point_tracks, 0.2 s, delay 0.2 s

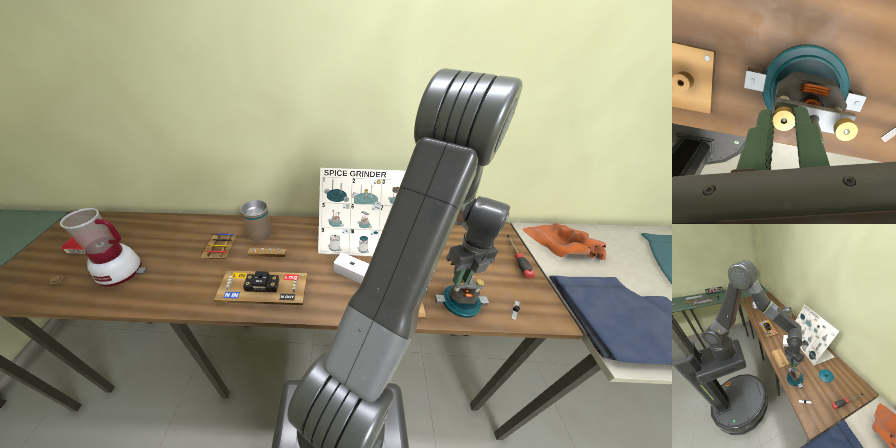R 351 154 794, 0 77 64, 96 -17 20, 18. Base. Camera 738, 0 -76 -64
0: (473.8, 247.5, 0.716)
1: (454.3, 279.3, 0.790)
2: (466.1, 276.5, 0.798)
base: (0.000, 0.000, 0.000)

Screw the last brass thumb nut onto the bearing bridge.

0: (473.9, 247.5, 0.716)
1: (454.2, 275.9, 0.799)
2: (466.5, 279.9, 0.788)
